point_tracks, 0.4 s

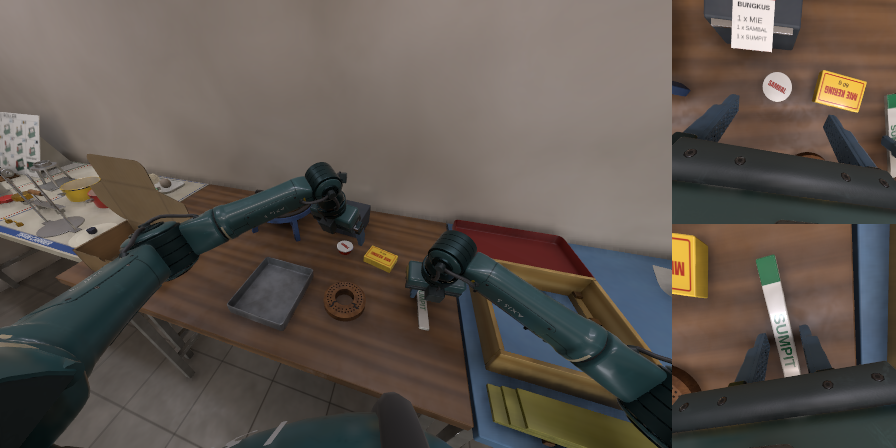R 216 174 556, 7 60 80, 97 13 -19, 38. L 18 26 616, 21 52 83, 85 33 -42, 104. Base. Head 13 37. Camera 493, 0 -80 -60
0: (436.0, 272.8, 0.461)
1: (409.9, 291.0, 0.562)
2: (434.3, 295.4, 0.551)
10: (332.1, 207.0, 0.517)
11: (361.8, 240.4, 0.590)
12: (323.0, 224.8, 0.642)
base: (0.000, 0.000, 0.000)
head: (0.220, 0.640)

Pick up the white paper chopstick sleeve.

0: (435.5, 273.1, 0.463)
1: (410.2, 291.2, 0.564)
2: (433.2, 295.4, 0.554)
